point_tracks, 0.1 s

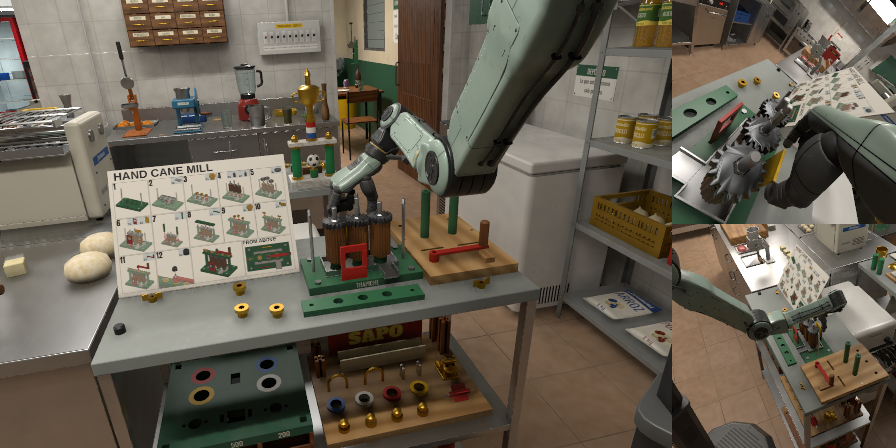R 39 -8 1111, 3 90 43, -98 12 -18, 44, tips 19 13 149, 20 99 150, 8 53 87, -13 48 78. Camera 515, -5 -92 -39
0: (350.0, 173.7, 1.060)
1: (363.5, 218.3, 1.117)
2: (338.2, 221.4, 1.106)
3: (0.019, 0.013, 0.149)
4: (0.020, 0.099, 0.150)
5: (0.008, 0.053, 0.087)
6: (-0.013, 0.048, 0.078)

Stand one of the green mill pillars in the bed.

0: (349.9, 169.2, 1.056)
1: (363.4, 214.2, 1.113)
2: (338.1, 217.3, 1.102)
5: (0.008, 0.053, 0.089)
6: (-0.013, 0.049, 0.079)
